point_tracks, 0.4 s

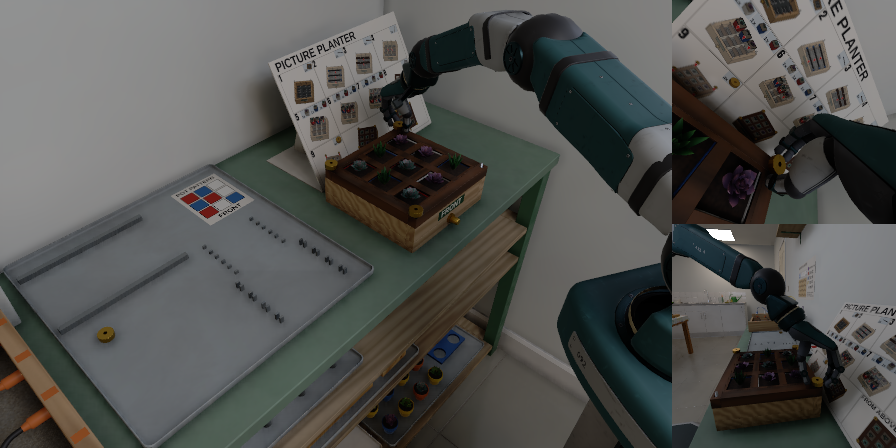R 147 -234 1241, 20 66 72, -55 -53 64, 29, tips 15 25 125, 24 69 126, 7 69 126. Base. Camera 730, -1 -76 -65
0: (391.8, 78.2, 1.154)
1: (405.1, 126.9, 1.225)
2: (391.8, 118.2, 1.257)
3: (0.015, 0.025, 0.125)
4: (0.024, 0.069, 0.126)
5: (0.007, 0.069, 0.126)
base: (0.000, 0.000, 0.000)

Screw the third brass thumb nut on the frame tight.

0: (391.8, 78.1, 1.154)
1: (401.9, 124.8, 1.232)
2: (394.8, 120.1, 1.249)
3: (0.015, 0.031, 0.123)
4: (0.023, 0.061, 0.125)
5: (0.007, 0.060, 0.125)
